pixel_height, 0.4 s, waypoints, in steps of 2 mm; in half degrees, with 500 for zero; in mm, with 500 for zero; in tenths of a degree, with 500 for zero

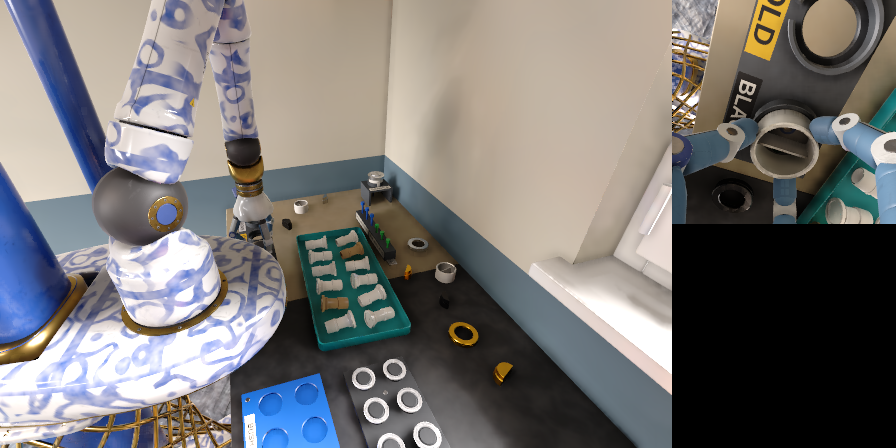R -204 484 684, -1 100 -1, 99 1 12, 42, tips 0 -29 146, 26 14 146, -25 15 146. Base. Camera 1354, -1 53 85, 100 3 0

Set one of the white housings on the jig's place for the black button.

R258246433500500500501t500499500i501500500m499500500 B500500500
